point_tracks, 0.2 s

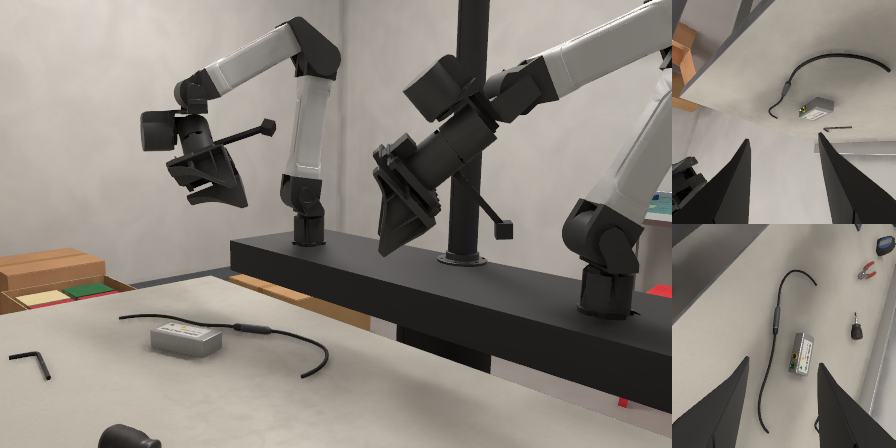R -164 -53 1000, 32 75 -58, -19 -55 -81, 55. L 68 21 802, -74 61 30, -5 38 -92, 54. Camera 1100, 1 -99 -16
0: (222.0, 142.9, 1.069)
1: (243.9, 204.0, 1.030)
2: (229.4, 177.7, 0.970)
10: (457.2, 182.6, 0.767)
11: (386.7, 250.6, 0.768)
12: (385.4, 228.0, 0.836)

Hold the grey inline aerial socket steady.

0: (220.8, 147.1, 1.065)
1: (238.1, 210.5, 1.028)
2: (236.1, 183.4, 0.971)
10: (440.5, 190.7, 0.773)
11: (370.7, 257.8, 0.776)
12: (372.0, 237.2, 0.842)
